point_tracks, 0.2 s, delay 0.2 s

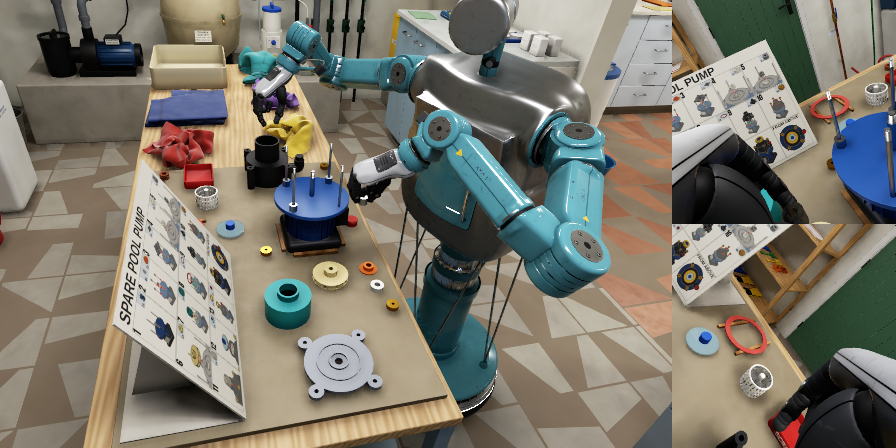R -175 -274 1233, -7 80 60, -83 28 -48, 10, tips 15 29 124, 16 65 125, 6 43 74. L 56 -53 937, -15 56 82, 97 -8 24, 5, tips 16 -33 124, 16 -60 125, 6 -45 64. Base. Camera 735, 7 -80 -59
0: (268.3, 74.8, 1.161)
1: (274.1, 118.6, 1.240)
2: (263.9, 120.6, 1.226)
3: (0.015, 0.029, 0.124)
4: (0.016, 0.065, 0.125)
5: (0.006, 0.043, 0.074)
10: (376.3, 156.6, 0.840)
11: (368.7, 196.4, 0.940)
12: (357.1, 197.2, 0.934)
13: (0.016, -0.033, 0.124)
14: (0.016, -0.060, 0.125)
15: (0.006, -0.045, 0.064)
base: (0.000, 0.000, 0.000)

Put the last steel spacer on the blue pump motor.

0: (268.3, 74.5, 1.161)
1: (274.1, 118.4, 1.240)
2: (263.9, 120.4, 1.226)
10: (356.0, 116.7, 0.889)
11: (349.7, 158.5, 0.989)
12: (340.6, 159.0, 0.984)
13: (0.016, -0.043, 0.121)
14: (0.017, -0.053, 0.123)
15: (0.006, -0.045, 0.063)
